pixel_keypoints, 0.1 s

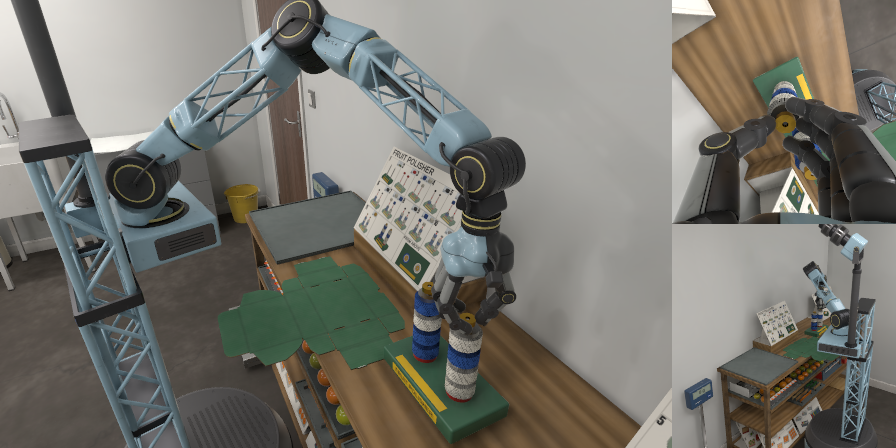R 240 162 761, 5 89 46, -100 1 8, 26, tips 0 -23 176, 30 10 175, 0 26 179, -30 10 175. Base. Camera 740, -5 -89 -45

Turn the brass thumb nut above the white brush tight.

R637548501644629506616634497t500498499i500504500m500504500r500504500 B500500500
